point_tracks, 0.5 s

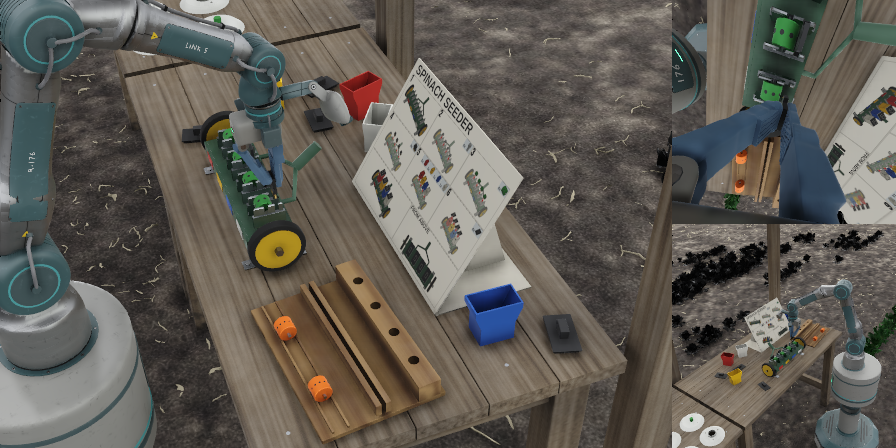R -115 -84 1708, 7 76 65, 94 -27 21, 4. Base. Camera 1196, -5 -76 -64
0: (264.6, 123.2, 1.630)
1: (266.0, 178.9, 1.705)
2: (278.7, 175.5, 1.710)
base: (0.000, 0.000, 0.000)

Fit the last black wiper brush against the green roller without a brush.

0: (263.6, 123.8, 1.640)
1: (266.0, 178.5, 1.716)
2: (276.3, 175.7, 1.720)
